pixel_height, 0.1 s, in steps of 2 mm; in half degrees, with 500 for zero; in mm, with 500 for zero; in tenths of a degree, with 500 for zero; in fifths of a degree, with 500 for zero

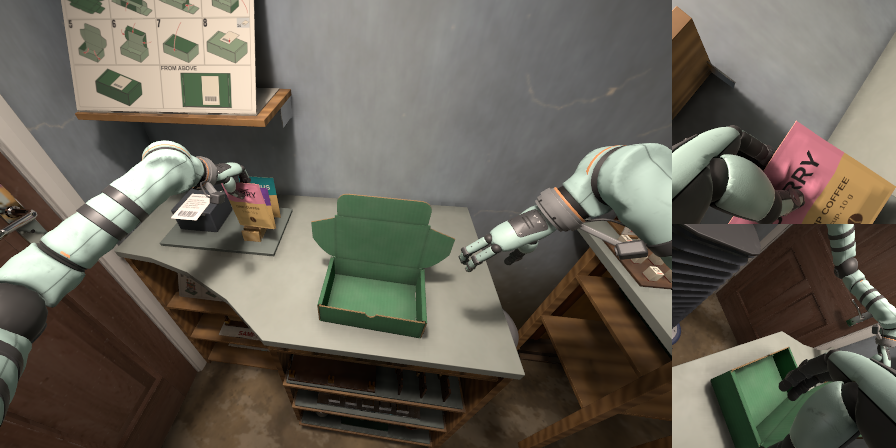R 255 366 308, -2 98 20, -99 0 -12, 60, tips 13 3 104, 17 76 105, 4 75 105. L -232 383 547, 6 96 26, -40 26 -88, 0, tips 13 -35 104, 17 -48 104, 3 -46 105. Base. Head 8 34. Camera 1367, -1 66 75, 100 2 0

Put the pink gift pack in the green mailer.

R489261501500500500499t500500500i500500500m500500500 L249200495504524497500t500498499i500500501m500501500
